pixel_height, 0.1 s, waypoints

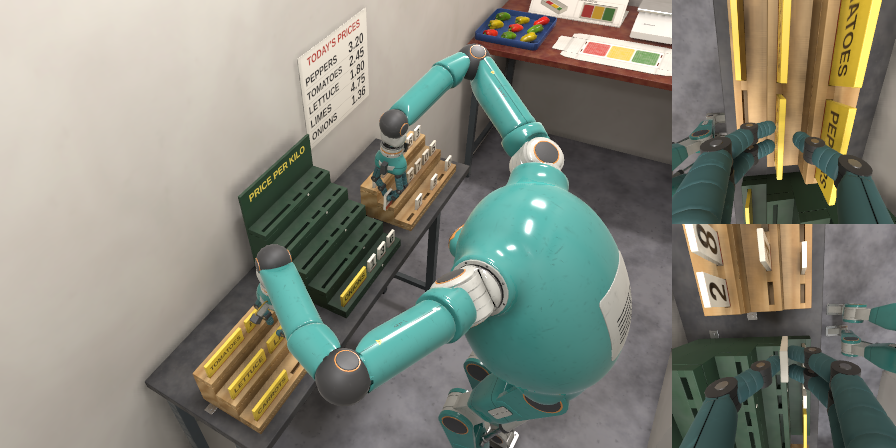R 73 1019 1198, -6 100 5, 84 8 -54, 3, tips 0 -10 145, 12 11 146, -12 10 146. L -216 1053 789, -13 99 8, -83 -15 54, 18, tips 0 18 146, 12 -17 147, -12 -17 147. Base. Camera 1191, -5 68 73, 100 7 0

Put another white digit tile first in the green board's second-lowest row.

R375203164504499507497t500512495i500491497m500490496 L275323139500500500501t500500500i500500500m500500500 B499500500
